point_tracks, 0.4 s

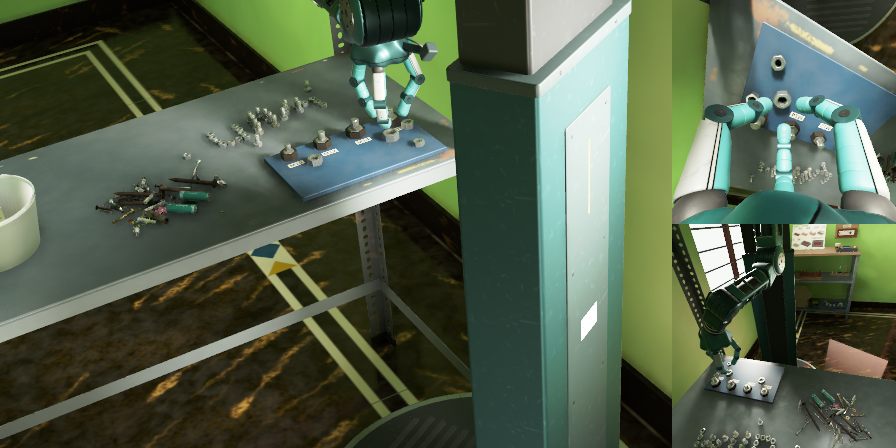R 80 -177 1757, 11 84 54, -93 28 -24, 33, tips 0 -25 152, 22 12 153, -21 12 152. Base. Camera 1566, -12 -84 -54
0: (378.9, 39.8, 1.693)
1: (401.4, 106.1, 1.764)
2: (370.4, 114.8, 1.751)
3: (0.000, -0.025, 0.152)
4: (0.022, 0.012, 0.153)
5: (-0.021, 0.012, 0.152)
base: (0.000, 0.000, 0.000)

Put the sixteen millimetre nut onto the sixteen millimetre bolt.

0: (379.9, 39.7, 1.693)
1: (403.0, 105.8, 1.764)
2: (371.6, 114.7, 1.751)
4: (0.022, 0.013, 0.153)
5: (-0.022, 0.013, 0.152)
